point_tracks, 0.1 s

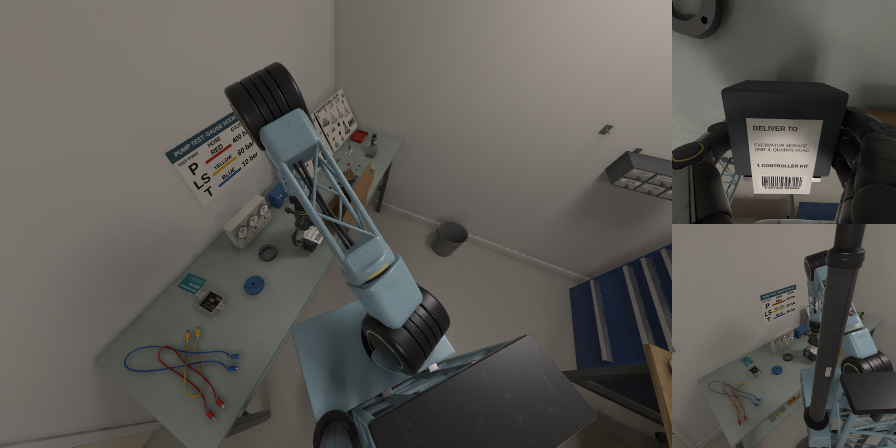R -133 50 1086, 0 59 81, 45 -72 53, 114, tips 0 -70 176, 30 67 178, 0 67 178, -30 68 178. Base. Camera 988, 0 -60 -80
0: (305.0, 218.3, 0.989)
1: (300.2, 244.0, 1.051)
2: (314.4, 223.4, 1.121)
3: (0.000, -0.070, 0.176)
4: (0.030, 0.067, 0.178)
5: (0.000, 0.067, 0.178)
6: (-0.030, 0.068, 0.178)
base: (0.000, 0.000, 0.000)

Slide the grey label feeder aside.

0: (311.6, 222.0, 0.974)
1: (307.1, 246.6, 1.038)
2: (319.7, 227.9, 1.102)
3: (0.000, -0.039, 0.176)
4: (0.030, 0.048, 0.178)
5: (0.000, 0.047, 0.178)
6: (-0.030, 0.048, 0.179)
